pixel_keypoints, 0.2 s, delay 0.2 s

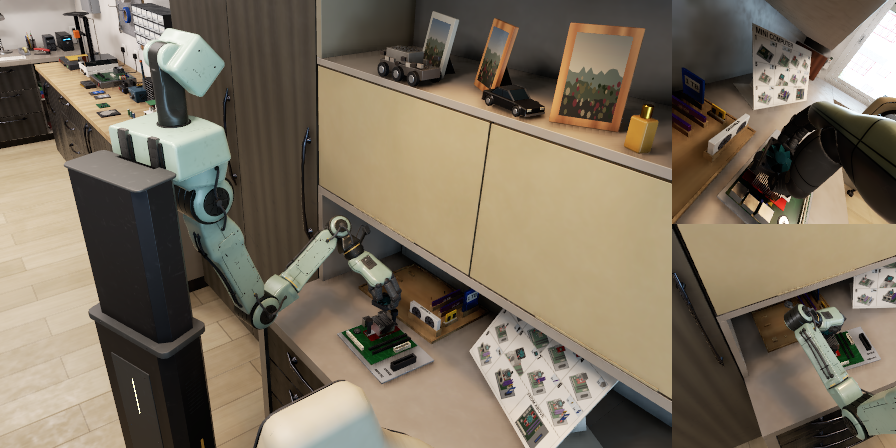R 149 229 1711, 21 85 48, 66 24 -71, 53, tips 18 20 149, 31 91 150, 8 92 150, -13 51 68. Base. Camera 1148, 1 -88 -47

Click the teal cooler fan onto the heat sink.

R542576503539619499550632503t505537490i498481496m500482495r500499500 B500500500
